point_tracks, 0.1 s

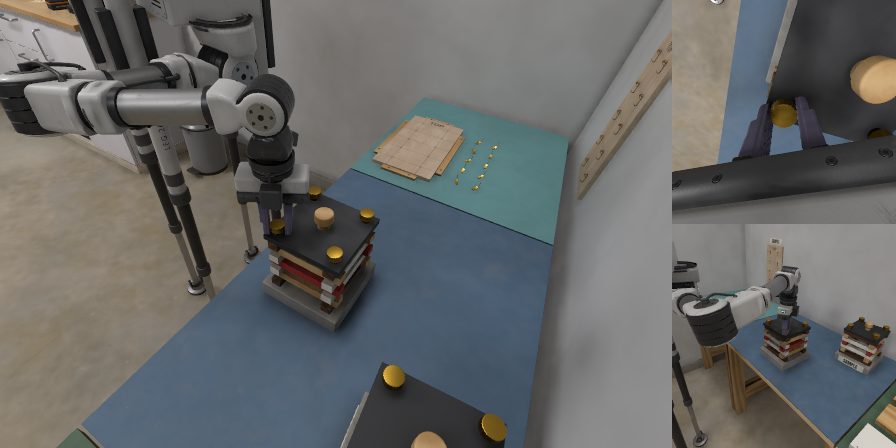R -105 4 597, -6 72 69, 100 3 5, 27. Base. Camera 613, 6 -72 -69
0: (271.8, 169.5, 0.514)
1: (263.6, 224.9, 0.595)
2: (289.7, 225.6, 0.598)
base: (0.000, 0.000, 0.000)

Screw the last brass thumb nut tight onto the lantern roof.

0: (271.9, 169.5, 0.514)
1: (267.7, 221.5, 0.602)
2: (285.9, 229.0, 0.591)
